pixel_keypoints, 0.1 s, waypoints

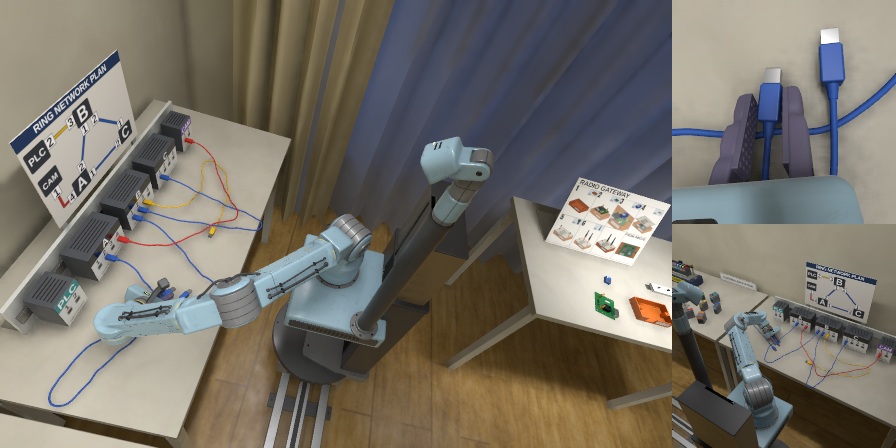R -499 213 1105, 24 -18 96, 87 48 -12, 20. Base. Camera 1105, 22 -60 -77

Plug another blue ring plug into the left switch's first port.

R303629500329602499335606501 B500500500
